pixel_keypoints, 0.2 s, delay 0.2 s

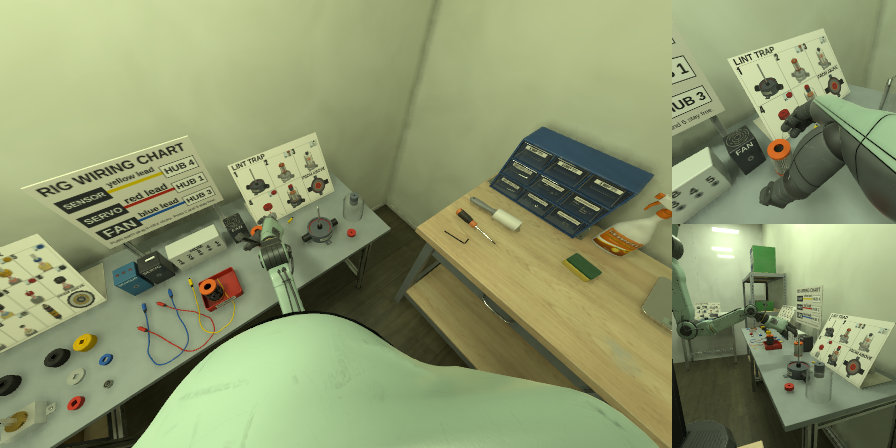R -302 41 867, -68 24 69, 32 -75 58, 95, tips 19 -1 149, 31 113 150, 8 113 150, -13 48 80. Camera 867, 0 -60 -80

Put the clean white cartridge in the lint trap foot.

R444500551420524556440491554t500500500i500500500m500500500r500500499
